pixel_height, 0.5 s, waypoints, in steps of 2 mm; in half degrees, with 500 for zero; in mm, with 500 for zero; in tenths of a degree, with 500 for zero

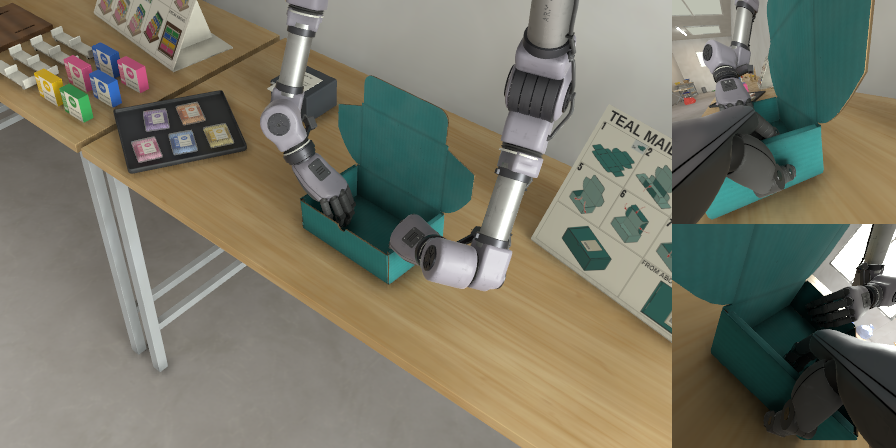R -11 1076 1225, 0 100 1, 82 1 -57, 53, tips 15 13 124, 24 81 125, 5 81 125, -14 81 122, -35 81 109. L 172 1048 1103, 22 84 50, 65 26 -72, 4, tips 16 -40 123, 22 -59 126, 5 -58 124, -12 -59 120, -31 -60 109. Base. Camera 1915, 0 67 74, 100 0 0

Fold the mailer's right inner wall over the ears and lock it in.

R328214417501500502501t500500500i499493500m500505503r500500500l500500500 L423247430490498489498t502485495i499512496m500500499r500499501l500501500 B500500500
